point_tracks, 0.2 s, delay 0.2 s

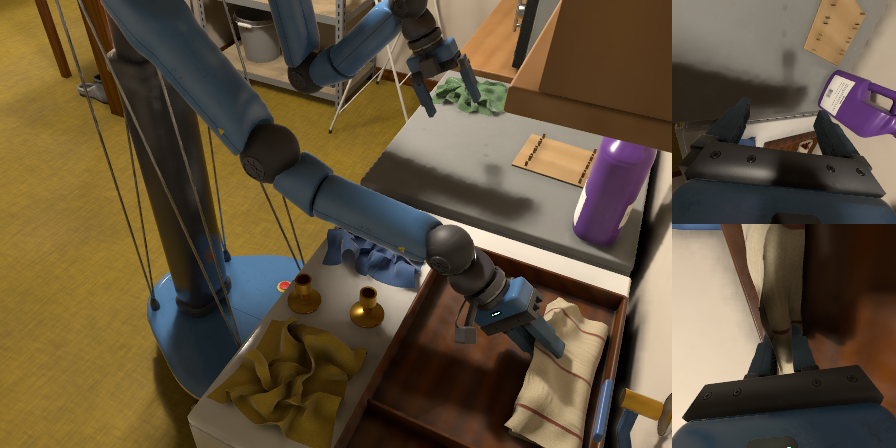R 325 193 861, 71 69 13, -54 41 74, 23. L 242 -252 1160, 47 80 39, 79 -18 -58, 90. Base. Camera 1610, 0 -74 -67
0: (494.0, 295.6, 0.846)
1: (558.0, 344.8, 0.845)
2: (535.1, 351.6, 0.877)
10: (428.5, 48.7, 1.113)
11: (476.6, 93.3, 1.128)
12: (428.1, 109.6, 1.192)
base: (0.000, 0.000, 0.000)

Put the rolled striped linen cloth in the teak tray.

0: (492.0, 297.3, 0.851)
1: (553.5, 346.9, 0.853)
2: (534.9, 352.4, 0.879)
10: (428.4, 48.6, 1.113)
11: (476.5, 93.2, 1.128)
12: (428.0, 109.5, 1.192)
